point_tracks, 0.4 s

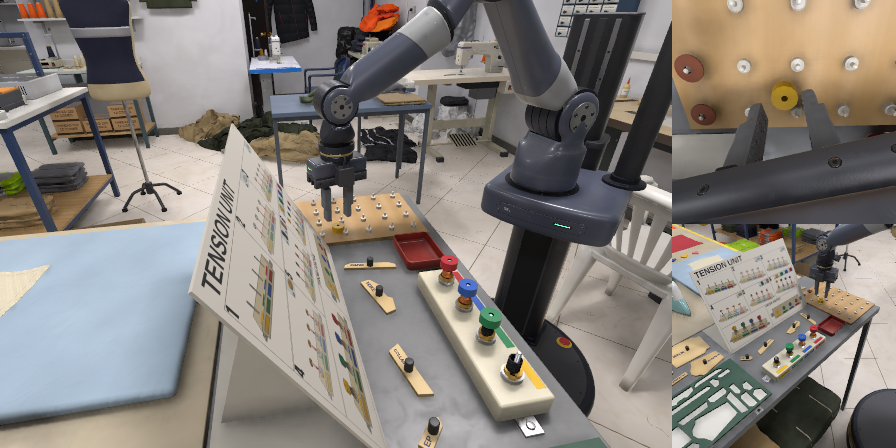R 3 -24 777, 2 87 50, 90 -23 37, 35. Base. Camera 419, -2 -87 -50
0: (335.6, 156.7, 0.718)
1: (324.8, 214.3, 0.767)
2: (348.2, 208.7, 0.787)
base: (0.000, 0.000, 0.000)

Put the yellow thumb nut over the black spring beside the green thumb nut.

0: (337.0, 159.6, 0.719)
1: (325.7, 216.9, 0.768)
2: (348.9, 211.3, 0.788)
